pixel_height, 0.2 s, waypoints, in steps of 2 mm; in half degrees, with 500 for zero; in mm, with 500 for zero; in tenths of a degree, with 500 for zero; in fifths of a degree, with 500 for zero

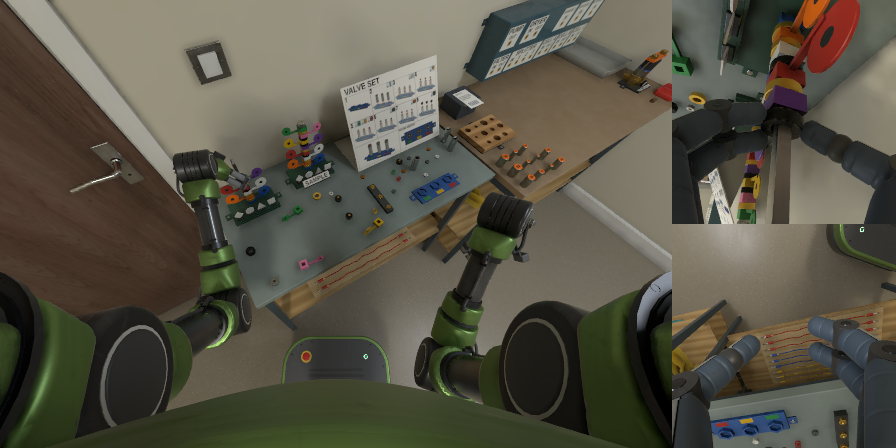R 390 637 286, 0 100 0, -92 0 -38, 38, tips 0 -28 145, 12 27 147, -12 27 147. L -307 638 540, 32 86 39, -77 0 64, 23, tips 0 20 129, 12 -21 131, -12 -19 131. Base. Head 0 60. Camera 1551, 0 87 50, 100 0 0

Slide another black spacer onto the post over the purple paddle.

R477249457500500500499t500500500i500500500m500500500 L239176459499499501506t500504500i500496500m500496500 B500500500
